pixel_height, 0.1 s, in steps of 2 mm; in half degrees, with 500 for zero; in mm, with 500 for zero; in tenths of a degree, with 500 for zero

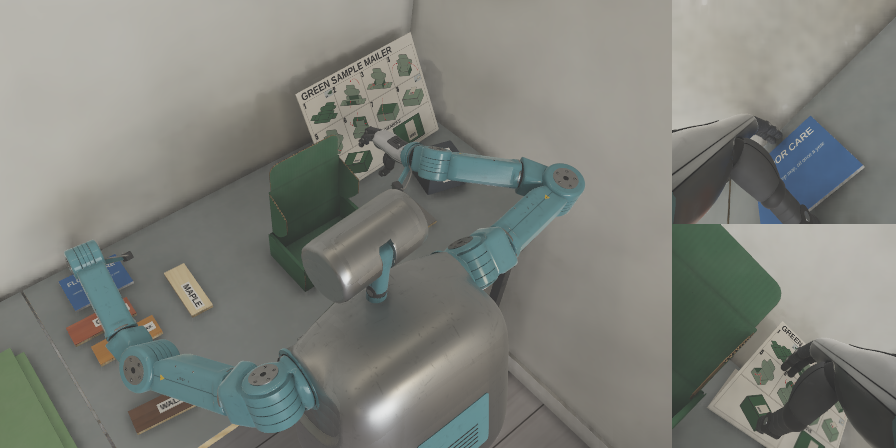R 104 1170 1238, -30 86 40, -53 -50 69, 72, tips 15 4 124, 21 90 125, 4 90 126. L -569 1341 987, 0 100 0, 59 0 -81, 96, tips 15 19 119, 21 -110 122, 4 -111 123. Base. Camera 2181, 1 75 66, 100 -1 0

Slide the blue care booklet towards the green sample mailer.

R372156505t500500500i500500500m500500500 L094279417500500500500t500499500i501500501m500500501 B500500500
